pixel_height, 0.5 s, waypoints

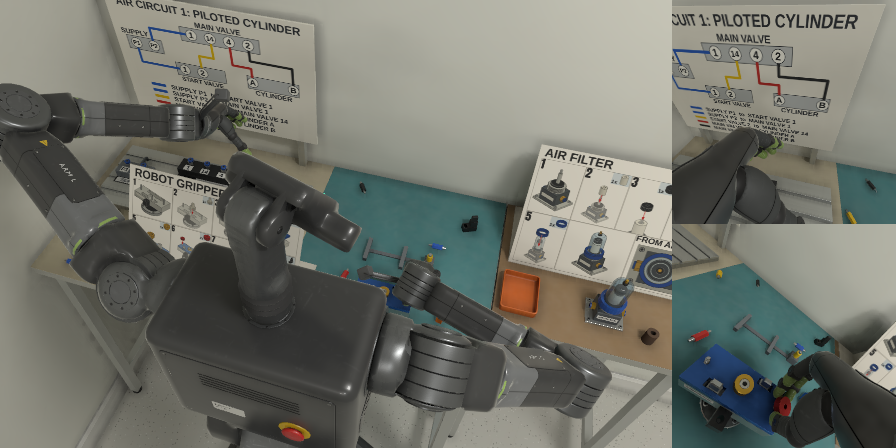R 163 1074 681, -1 100 0, 29 0 96, 17, tips 15 29 124, 23 60 126, 6 63 124, -10 43 56, -22 42 51. L -212 887 994, 57 81 13, 22 0 -98, 96, tips 15 12 123, 21 -106 124, 4 -106 125, -13 -107 122, -28 -104 102. Base. Camera 1159, 0 77 64, 100 0 0

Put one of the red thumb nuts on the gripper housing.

R408293085498583499485t500511497i500497499m501495499r500500500l501499500 L243135271500500500500 B500500500
